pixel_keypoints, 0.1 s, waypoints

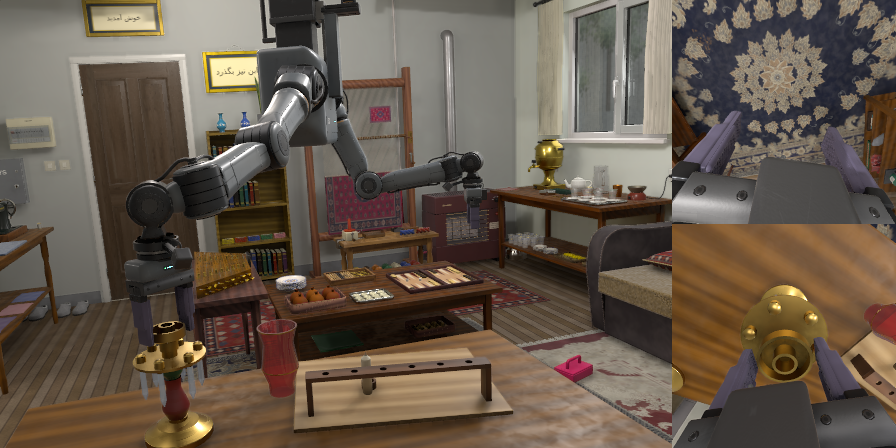R -276 173 885, 6 98 17, 61 -17 77, 67. L 473 -5 1870, 6 98 17, -13 18 -98, 94. Base. Camera 1340, -6 -98 -17

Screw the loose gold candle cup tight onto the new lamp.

R323549500329670490334643509 L634445500 B500500500
